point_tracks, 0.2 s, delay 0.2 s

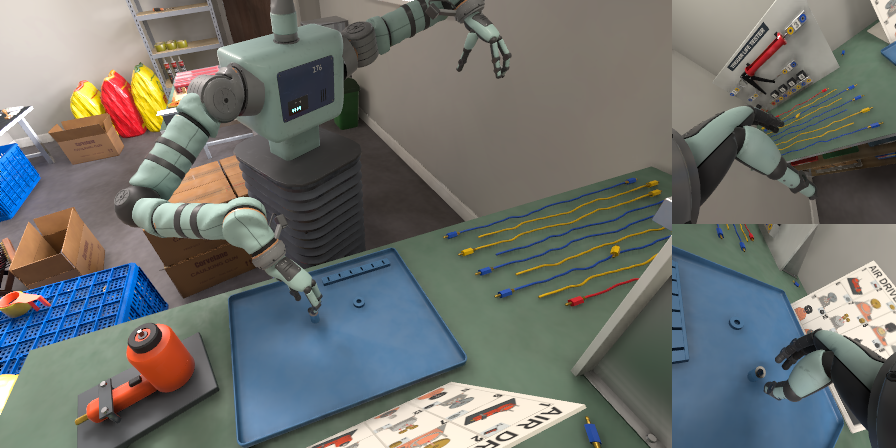R -62 156 664, 10 76 64, 78 34 -52, 29, tips 13 18 105, 20 60 106, 5 60 105. L 332 -356 762, 10 76 64, -67 -42 61, 81, tips 13 10 103, 18 -89 104, 3 -90 105. Base. Camera 609, -10 -76 -64
0: (293.3, 259.4, 0.587)
1: (295.4, 294.9, 0.677)
2: (313.2, 306.0, 0.651)
3: (0.013, 0.018, 0.105)
4: (0.020, 0.060, 0.106)
5: (0.005, 0.060, 0.105)
10: (488.6, 8.2, 0.685)
11: (458.7, 66.4, 0.793)
12: (499.5, 72.4, 0.732)
13: (0.013, 0.010, 0.103)
14: (0.018, -0.089, 0.104)
15: (0.003, -0.090, 0.105)
base: (0.000, 0.000, 0.000)

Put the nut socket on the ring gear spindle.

0: (295.3, 267.2, 0.600)
1: (297.4, 301.2, 0.689)
2: (314.7, 312.1, 0.664)
3: (0.013, 0.019, 0.104)
4: (0.020, 0.060, 0.105)
10: (488.7, 8.2, 0.685)
11: (458.8, 66.4, 0.793)
12: (499.6, 72.4, 0.732)
